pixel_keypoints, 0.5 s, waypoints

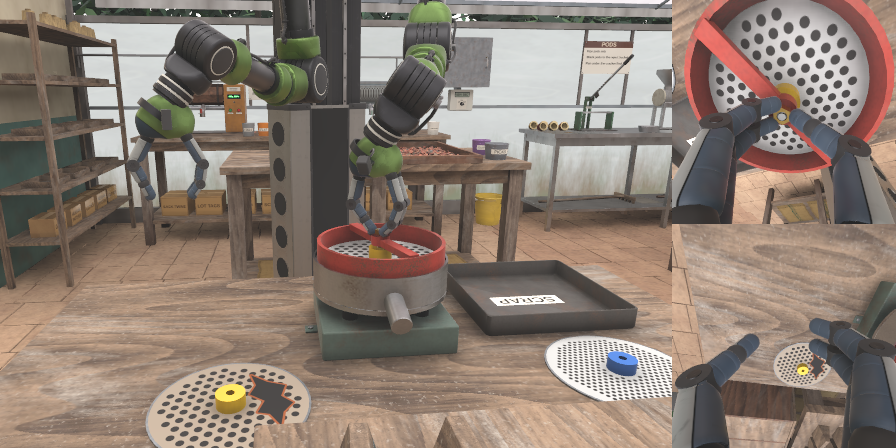R -276 -57 828, 0 97 25, 94 -9 34, 50, tips 0 -34 146, 12 33 147, -12 33 147. L 74 4 846, 7 97 22, -91 -2 41, 8, tips 0 14 145, 12 -11 146, -12 -12 146. Base. Camera 1189, 0 -97 -26

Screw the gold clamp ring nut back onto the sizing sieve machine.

R330339500313450499359446501t500500500i500500500m500500500 L545397508543500507544504498t500491497i500504498m500508497 B500500500
